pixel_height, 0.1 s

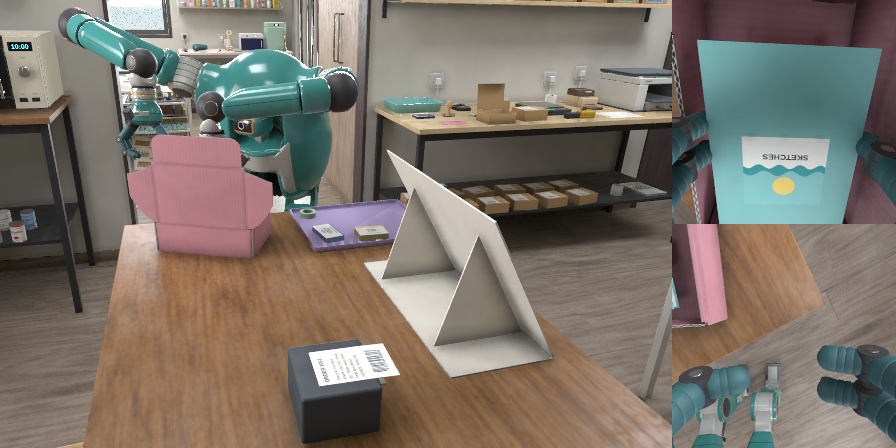R -477 371 1323, -2 99 -14, -99 0 15, 42, tips 0 -30 129, 12 29 131, -12 29 130. L -283 452 1202, -1 99 -11, -15 -11 -98, 97, tips 0 59 145, 12 -55 146, -12 -55 146. Base. Camera 545, 1 38 93, 100 -2 0

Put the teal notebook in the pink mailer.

R146158174500500500501t500499500i500500500m500500500 L214217064499501501485t500478501i500518500m500518500 B500500500
